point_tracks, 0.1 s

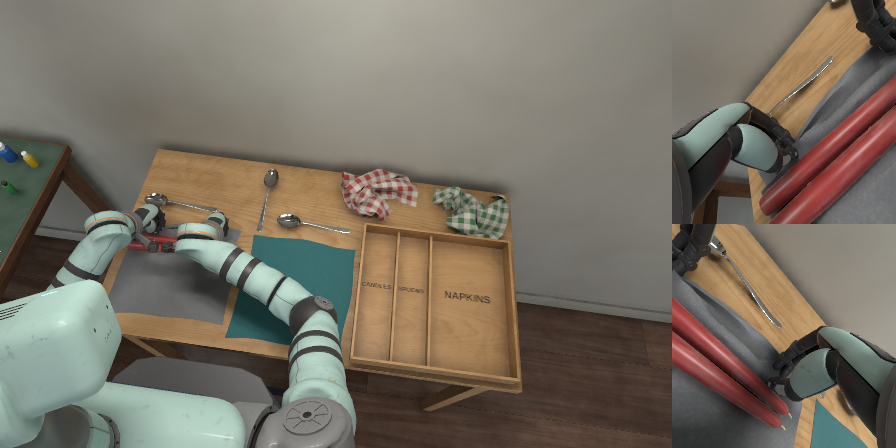R -288 31 1074, -4 46 89, 13 -88 46, 9, tips 12 28 104, 18 50 105, 4 50 105. L -442 10 1080, -3 44 90, -14 89 -44, 0, tips 14 -36 103, 18 -47 104, 4 -45 103. Base. Camera 985, 3 -47 -88
0: (208.2, 212.1, 0.967)
1: (217.5, 240.7, 1.067)
2: (220.5, 230.3, 1.080)
3: (0.012, 0.028, 0.104)
4: (0.018, 0.050, 0.105)
5: (0.004, 0.050, 0.105)
10: (139.8, 203.9, 0.972)
11: (156.8, 230.5, 1.075)
12: (159.3, 223.3, 1.084)
13: (0.014, -0.036, 0.103)
14: (0.018, -0.047, 0.104)
15: (0.004, -0.045, 0.103)
base: (0.000, 0.000, 0.000)

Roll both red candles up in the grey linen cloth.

0: (208.8, 212.6, 0.972)
1: (217.5, 243.2, 1.068)
2: (221.6, 229.1, 1.087)
3: (0.013, 0.023, 0.105)
4: (0.018, 0.055, 0.106)
5: (0.004, 0.053, 0.107)
10: (140.2, 204.3, 0.975)
11: (156.9, 231.0, 1.078)
12: (159.4, 223.9, 1.087)
13: (0.014, -0.045, 0.099)
14: (0.017, -0.040, 0.102)
15: (0.004, -0.044, 0.103)
